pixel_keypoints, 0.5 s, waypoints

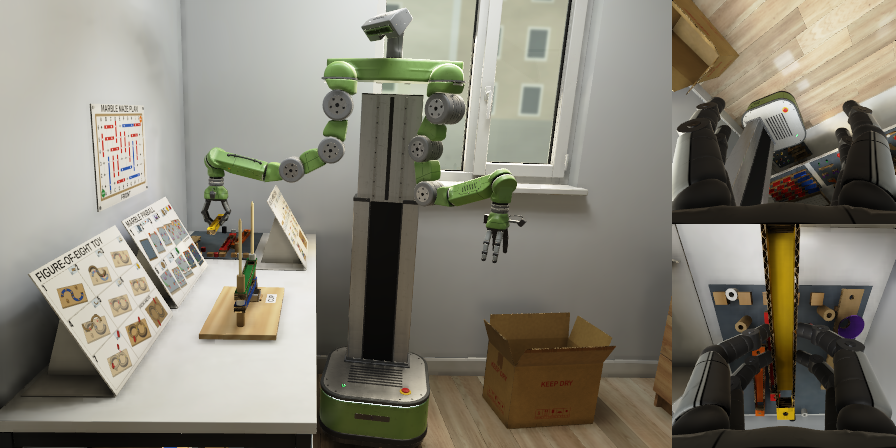R -485 -9 1999, -5 98 21, -100 -3 -8, 23, tips 18 -20 145, 18 19 146, -18 19 146, -18 -20 146. L 560 104 1738, -3 97 22, -52 17 -84, 126, tips 18 74 147, 18 -74 147, -18 -74 147, -18 74 147. Base. Camera 1350, 4 -97 -22

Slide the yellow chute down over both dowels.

R385428401390477400381477401t500519492i500470485m500471486r500530485 L660493500651549500662536500 B500500500
